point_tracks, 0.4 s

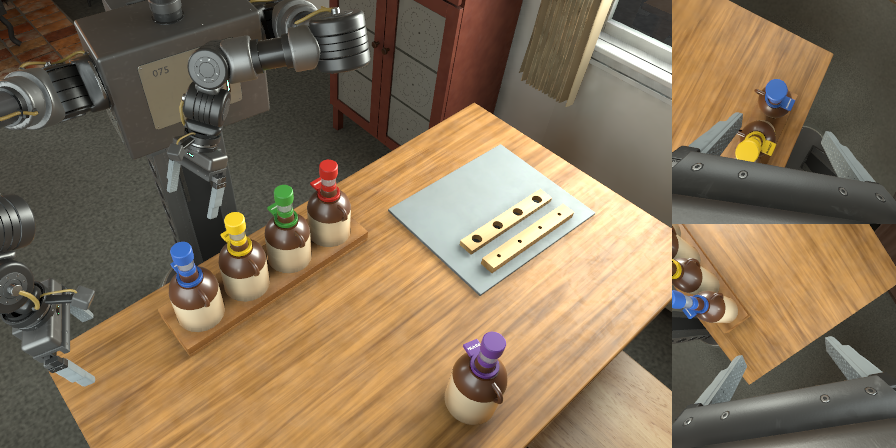R -406 197 942, 24 57 78, 28 73 -62, 110. L -296 -52 1202, -26 84 48, -79 -47 40, 110. Base. Camera 1234, 0 -65 -76
0: (35.6, 310.9, 0.848)
1: (83.0, 311.6, 0.983)
2: (84.2, 380.9, 0.902)
10: (199.7, 145.3, 1.144)
11: (170.0, 184.0, 1.228)
12: (213.5, 212.5, 1.176)
base: (0.000, 0.000, 0.000)

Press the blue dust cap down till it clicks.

done
